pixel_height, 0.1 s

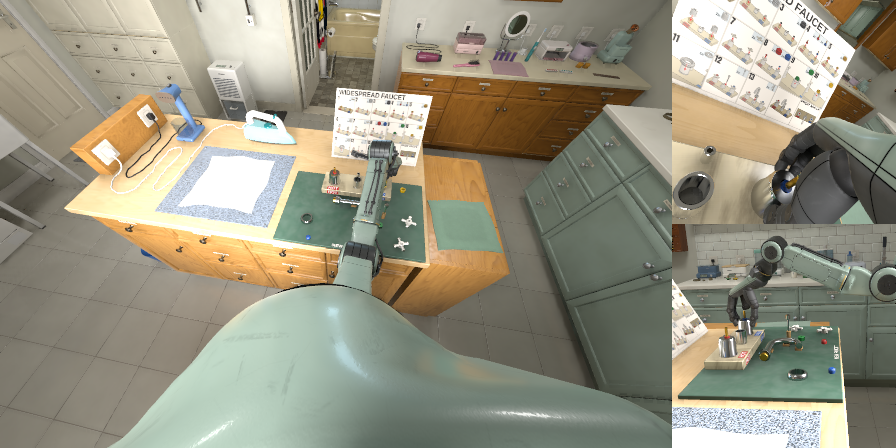R 192 677 677, 0 100 0, 55 0 83, 41, tips 20 26 148, 31 85 150, 8 86 149, -14 51 68. Camera 762, 0 83 56, 100 0 0

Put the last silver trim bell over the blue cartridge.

R381179084500500500486t500501500i500500500m500499500r500500500
